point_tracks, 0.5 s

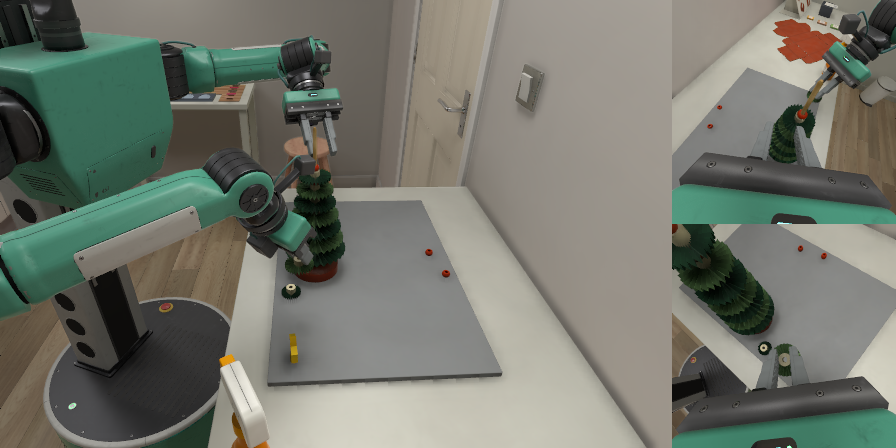R -61 50 710, 31 49 81, 79 35 -51, 17. L -26 -144 821, 22 94 -25, -95 15 -27, 31. Base. Camera 591, 2 -84 -55
0: (267.4, 216.5, 0.612)
1: (290.9, 248.5, 0.719)
2: (307.1, 256.8, 0.701)
10: (308.5, 95.1, 0.851)
11: (308.6, 150.1, 0.814)
12: (333.9, 147.3, 0.828)
base: (0.000, 0.000, 0.000)

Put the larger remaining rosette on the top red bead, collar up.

0: (268.5, 130.6, 0.595)
1: (296.0, 177.6, 0.700)
2: (310.9, 185.0, 0.679)
10: (346.9, 121.7, 0.907)
11: (353.3, 174.0, 0.871)
12: (373.7, 170.5, 0.887)
